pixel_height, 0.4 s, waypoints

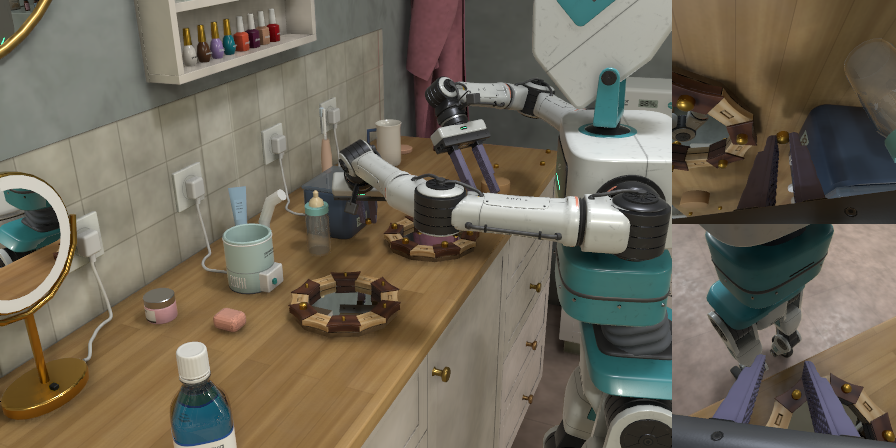R 310 582 1516, 30 76 -57, -88 0 -47, 47. L 45 646 1550, 9 77 63, -99 -1 16, 15. Base. Camera 715, -2 39 92, 100 5 0

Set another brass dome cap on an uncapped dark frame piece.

R483190134500500500500 L359232090499481499485 B500500500
